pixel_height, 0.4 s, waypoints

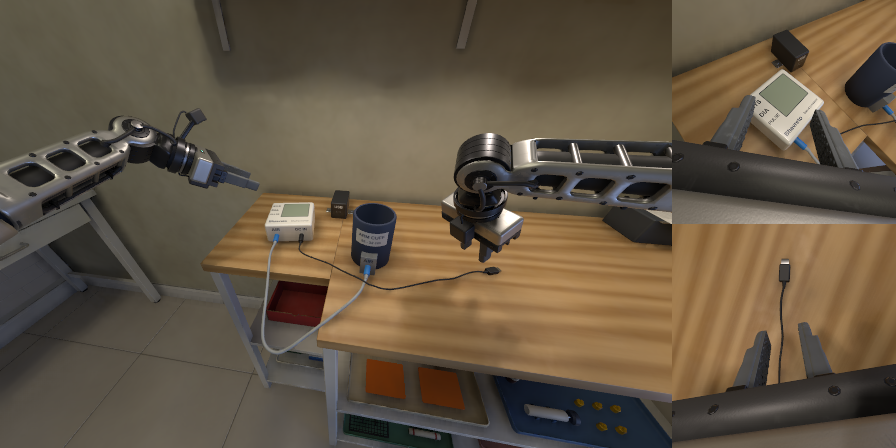R 274 297 331, 38 90 20, 44 1 -90, 31. L -208 223 495, 69 56 46, 55 0 -83, 60. Base. Head -12 35. Camera 399, 0 58 81, 100 0 0

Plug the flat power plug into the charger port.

R496246082497527505500 L248179175
